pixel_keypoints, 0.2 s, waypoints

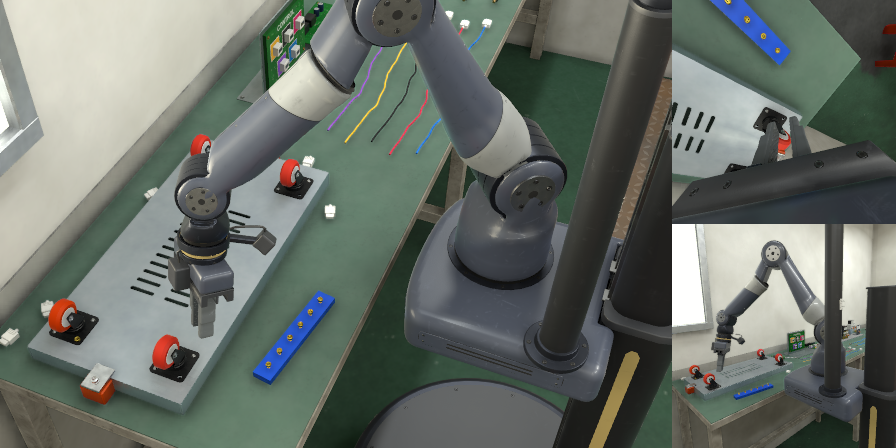R -190 141 1212, -9 84 53, 47 51 -73, 18. Base. Camera 1049, 0 -71 -70

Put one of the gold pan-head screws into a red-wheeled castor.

R381557506382641512384668510
